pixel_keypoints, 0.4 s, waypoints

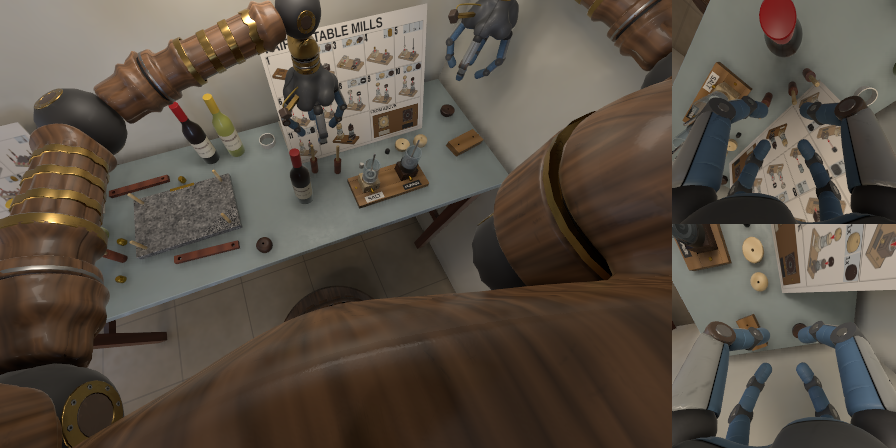R 400 -481 763, -1 39 92, 57 -76 32, 63, tips 0 -41 179, 41 0 179, 0 41 178, -41 0 179. L -54 -277 707, 5 37 93, -95 30 -7, 68, tips 0 44 179, 44 0 179, 0 -44 179, -44 1 179. Base. Camera 1620, 0 -38 -92

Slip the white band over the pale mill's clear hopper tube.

R651199500622277498635253502t500500500i500500500m500500500r500500500 L416301542419363530443344540t500499500i500500500m500500500r500500500 B500500500
